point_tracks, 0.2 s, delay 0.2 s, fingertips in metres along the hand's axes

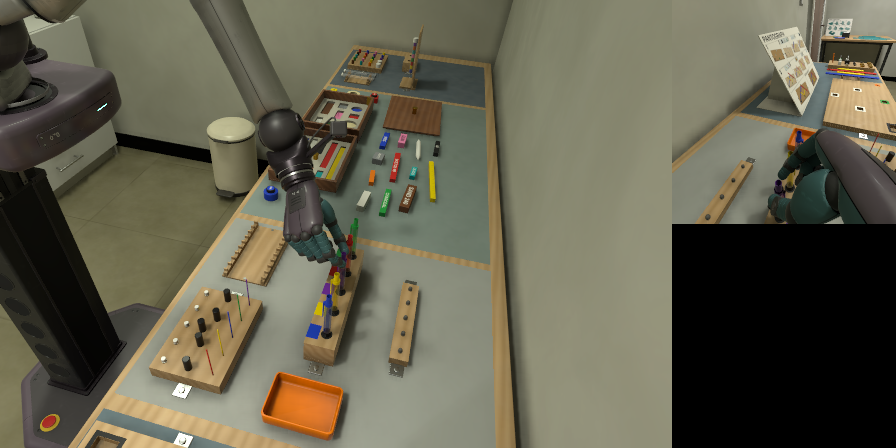R 9 52 730, 54 73 41, -19 59 -79, 9, tips 15 30 125, 15 64 125, 6 43 74, -10 40 66, -21 39 60. Base. Camera 649, 5 -76 -64
0: (299.4, 200.3, 0.680)
1: (341.9, 248.7, 0.741)
2: (338.8, 259.6, 0.718)
3 thumb: (0.015, 0.030, 0.125)
4 index: (0.015, 0.064, 0.125)
5 middle: (0.006, 0.043, 0.074)
6 ring: (-0.010, 0.040, 0.066)
7 little: (-0.021, 0.039, 0.060)
base: (0.000, 0.000, 0.000)

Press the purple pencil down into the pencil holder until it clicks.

0: (317.3, 184.1, 0.662)
1: (340.3, 241.3, 0.733)
2: (340.5, 251.0, 0.709)
4 index: (0.016, 0.064, 0.125)
5 middle: (0.006, 0.044, 0.074)
7 little: (-0.021, 0.039, 0.059)
